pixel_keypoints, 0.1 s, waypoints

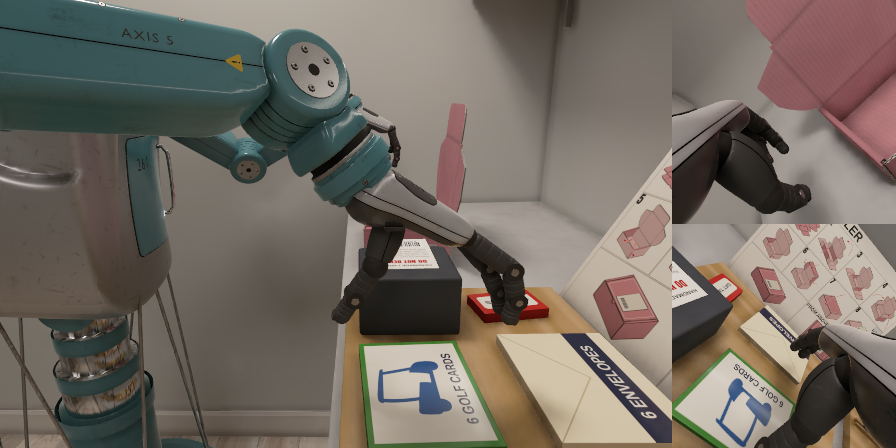R 78 82 381, 4 96 28, 100 -4 -1, 96, tips 15 -26 116, 21 119 116, 4 120 117. L 110 -145 1014, 14 95 26, -97 9 20, 28, tips 15 -17 124, 15 -76 125, 6 -44 75. Base. Camera 1118, -4 -96 -28

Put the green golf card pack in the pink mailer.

R587548550t500502501i500496502m500495503 L539332500534410501556406499t500501500i499500500m500500500 B501500500
